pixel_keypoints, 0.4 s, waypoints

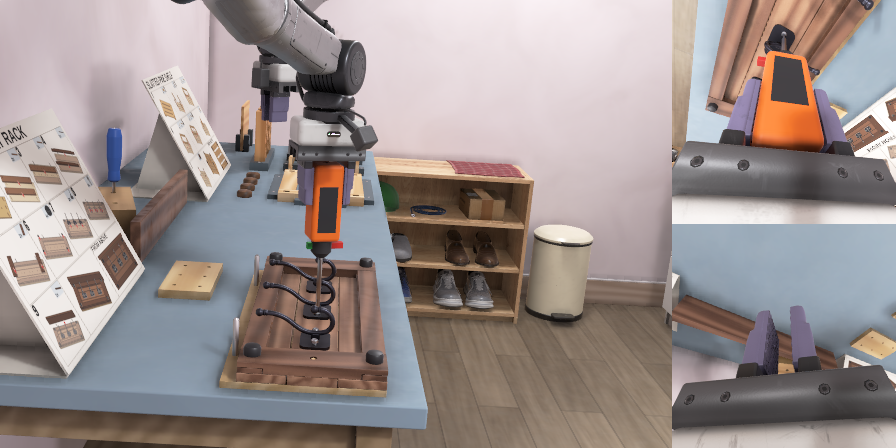R -123 -218 1723, -6 97 25, 64 23 -74, 15. L -16 -42 1182, -6 97 25, -96 2 -30, 42. Base. Camera 462, 6 -97 -25

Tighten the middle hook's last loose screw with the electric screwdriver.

R440246500 L492326501469456502505456499 B500500500
